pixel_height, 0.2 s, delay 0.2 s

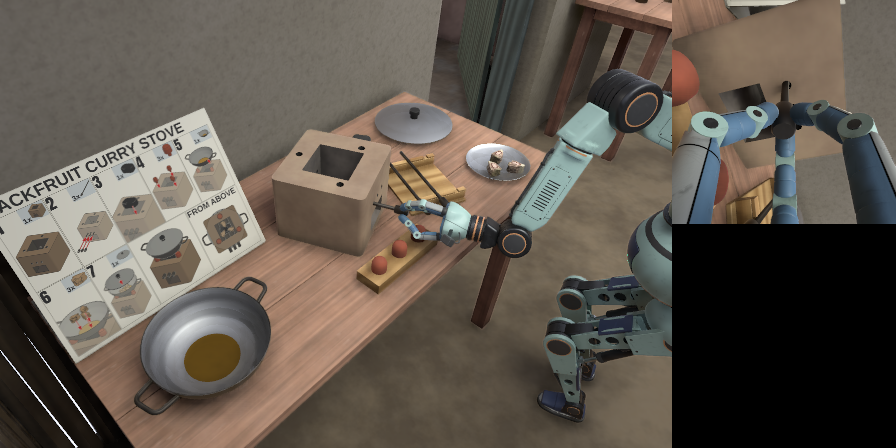R 166 791 902, -93 1 36, 25 -71 66, 14, tips 0 -14 146, 12 8 146, -14 10 146. Base. Camera 899, 0 68 74, 100 0 0

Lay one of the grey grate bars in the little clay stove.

R399209108500500500486t501516491i484492491m521485485 B500500500
